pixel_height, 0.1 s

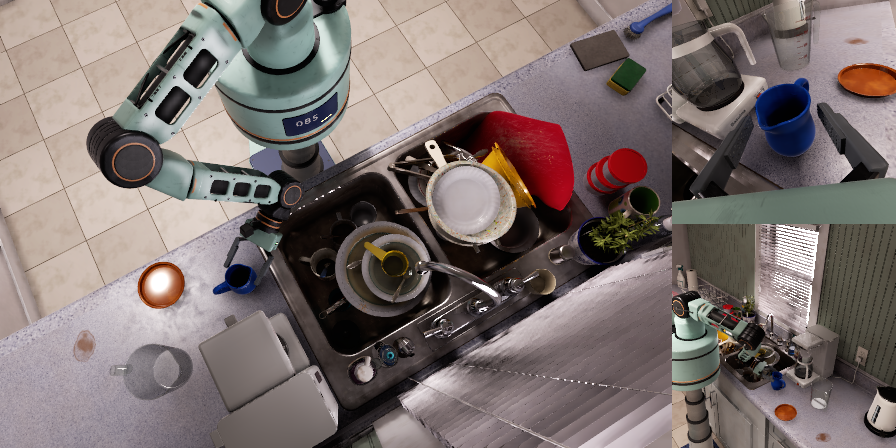R -241 1107 181, -46 37 -80, -87 0 50, 78. Camera 1192, -1 96 26, 100 1 0

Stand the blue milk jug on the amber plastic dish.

R237280076500500500500
